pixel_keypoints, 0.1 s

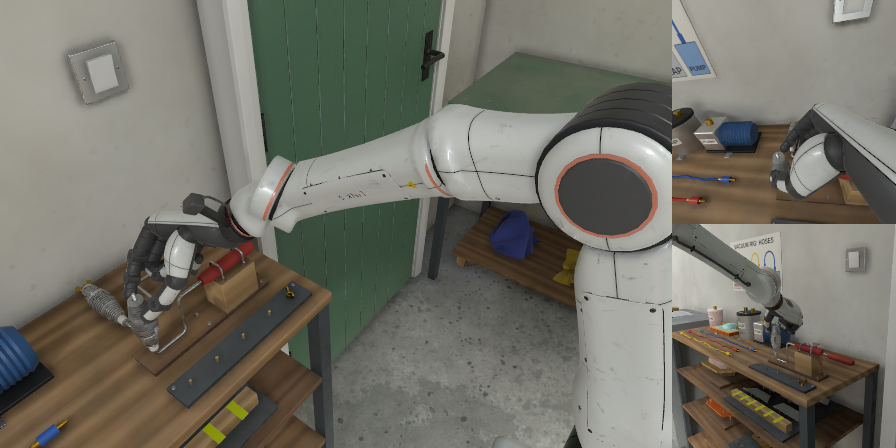R -297 115 757, -49 86 12, -66 -46 59, 21, tips 21 36 177, 22 96 178, 9 61 102, -14 58 90, -30 56 80. Camera 696, -2 -78 -62

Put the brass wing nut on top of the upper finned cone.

R352499507324611506311586510t500499500i500500500m500500503r500500503l500500505
